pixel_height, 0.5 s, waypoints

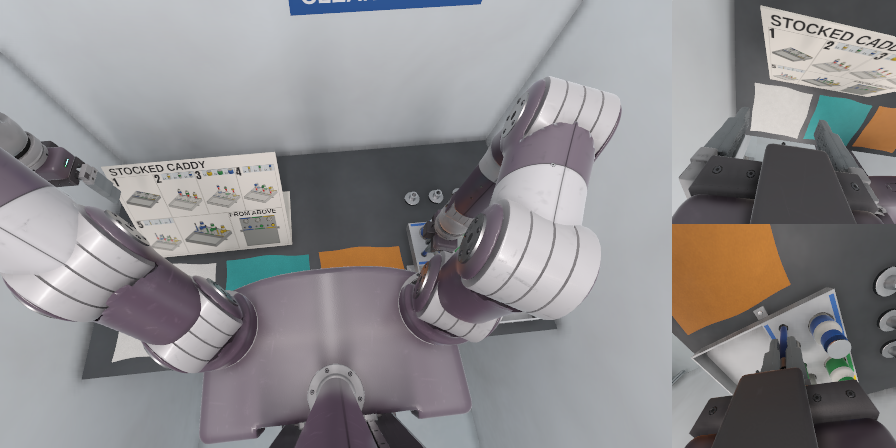R 261 749 268, -1 100 -1, 17 1 99, 11. L -499 512 288, 0 100 0, 100 0 10, 94. Base. Head -6 66. Camera 854, 0 91 41, 100 0 0

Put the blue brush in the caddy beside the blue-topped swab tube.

R430246100500500500489 L086196342500500500500
